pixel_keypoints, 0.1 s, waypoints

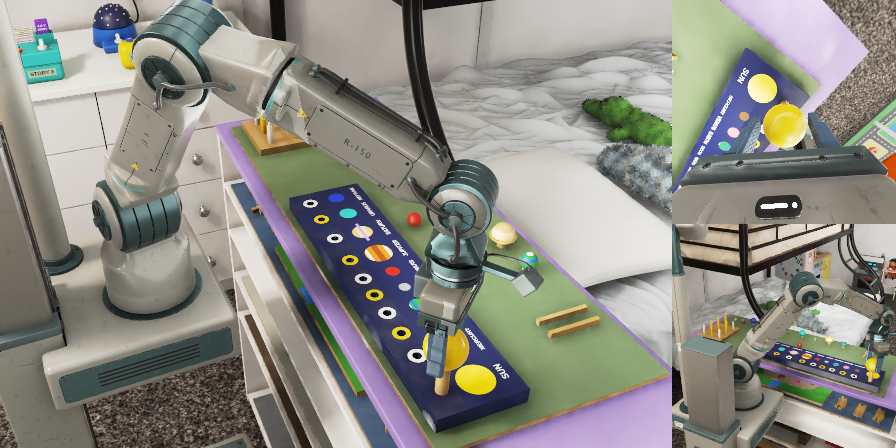R 141 157 918, 0 83 56, -45 50 -74, 68. Base. Camera 754, -1 -83 -56

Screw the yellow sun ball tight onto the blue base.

R616572500619655497597713505 B500500500
